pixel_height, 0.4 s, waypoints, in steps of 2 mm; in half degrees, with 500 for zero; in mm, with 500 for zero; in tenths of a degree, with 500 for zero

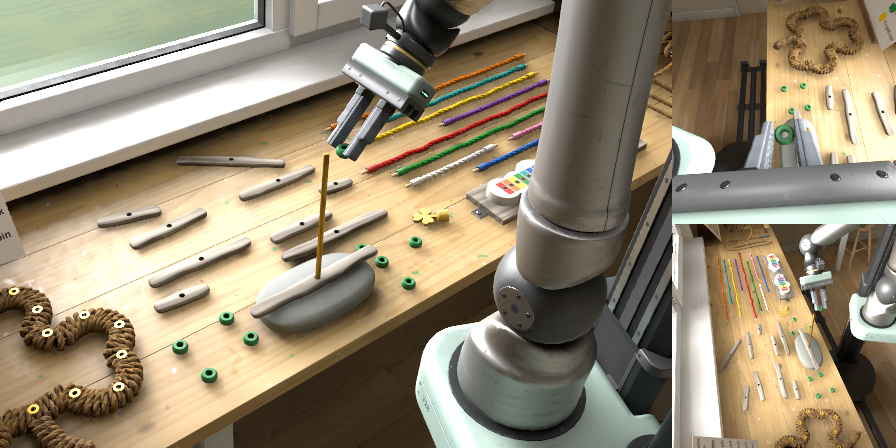R 49 554 806, -52 73 -44, -64 0 77, 22. Base. Camera 1617, 4 65 76, 100 -7 0

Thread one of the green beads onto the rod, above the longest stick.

R327139529500500500478 B500500500
